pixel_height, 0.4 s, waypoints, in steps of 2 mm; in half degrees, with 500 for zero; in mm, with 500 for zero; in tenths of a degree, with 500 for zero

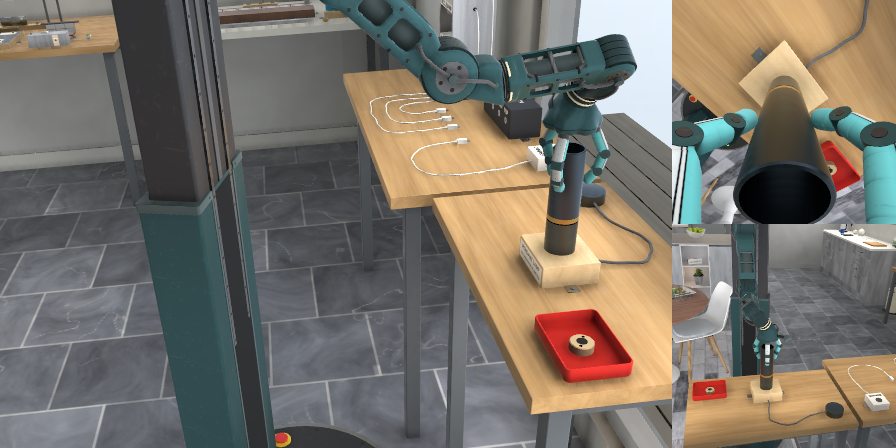R 391 581 1226, 0 100 0, 43 0 -90, 56, tips 0 -36 152, 32 18 153, -32 18 153. Base. Camera 1579, -2 47 88, 100 5 0

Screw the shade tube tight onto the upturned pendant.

R565175499500581500482t500506499i492495498m509495498 B500500500
